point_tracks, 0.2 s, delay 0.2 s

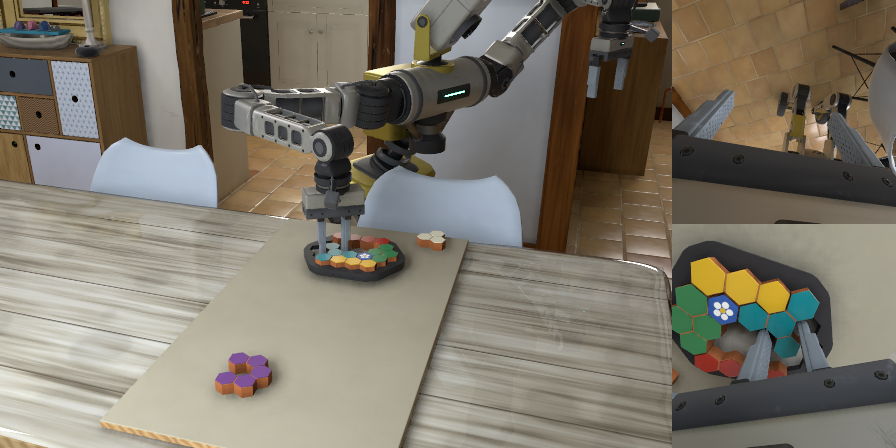R -4 46 1377, 1 92 40, -98 9 -19, 32. L 639 -321 1695, 1 91 40, -75 27 -60, 110. Base. Camera 645, -1 -91 -40
0: (332.0, 188.4, 1.329)
1: (346.0, 245.4, 1.382)
2: (319.4, 248.1, 1.372)
10: (612.3, 35.5, 1.647)
11: (590.0, 91.7, 1.656)
12: (618.9, 83.0, 1.734)
base: (0.000, 0.000, 0.000)

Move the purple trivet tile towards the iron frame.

0: (332.0, 179.5, 1.320)
1: (356.1, 236.2, 1.377)
2: (308.8, 240.8, 1.360)
